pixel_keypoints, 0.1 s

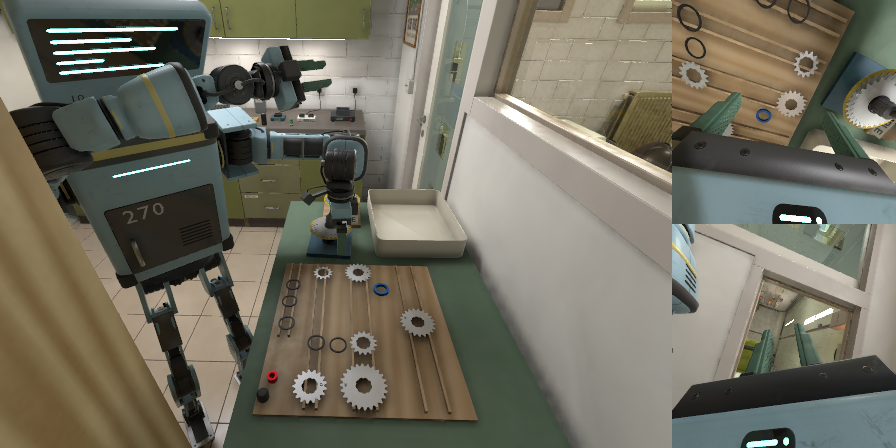R -30 -330 695, 81 -33 48, -32 -94 -11, 29. L 8 35 854, -2 83 56, -8 -55 83, 110. Base. Camera 688, 1 -83 -55

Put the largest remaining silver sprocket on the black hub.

R437285500 L503460500 B533471514
